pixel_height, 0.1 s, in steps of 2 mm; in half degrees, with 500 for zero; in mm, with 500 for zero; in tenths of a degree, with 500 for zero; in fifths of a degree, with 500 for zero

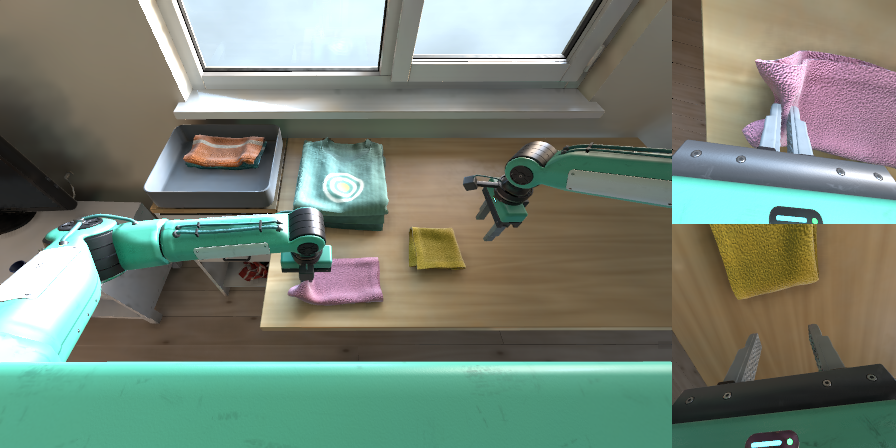R 378 591 414, 0 100 1, -1 -1 100, 55. L -75 664 309, -8 100 0, 100 8 5, 8. Base. Head 0 54. Camera 1455, 0 81 58, 100 0 0

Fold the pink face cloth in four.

R484225432 L311272405500500508496 B500500500
